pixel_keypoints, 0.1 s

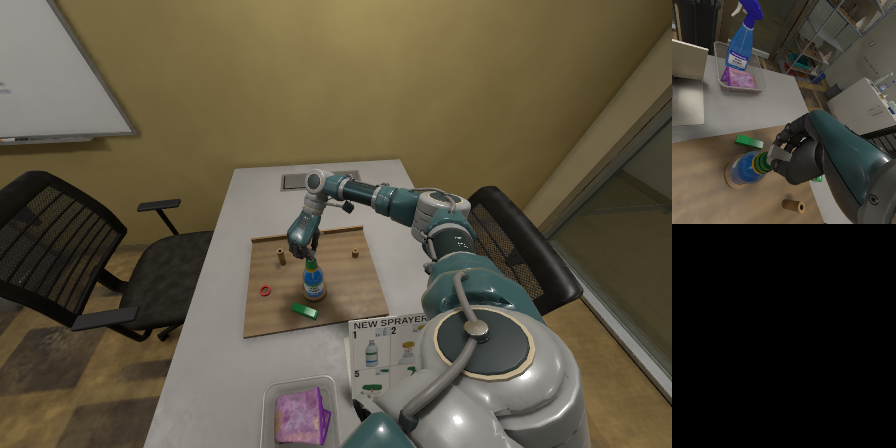R -82 90 732, 2 69 72, -57 60 -56, 13, tips 17 29 125, 27 56 125, 4 58 125, -12 58 121, -27 55 109. Base. Head -39 47. Camera 873, 0 -68 -73

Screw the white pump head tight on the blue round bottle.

R468506506475542499470547511t502537484i493480491m500494497r500496499l499497499
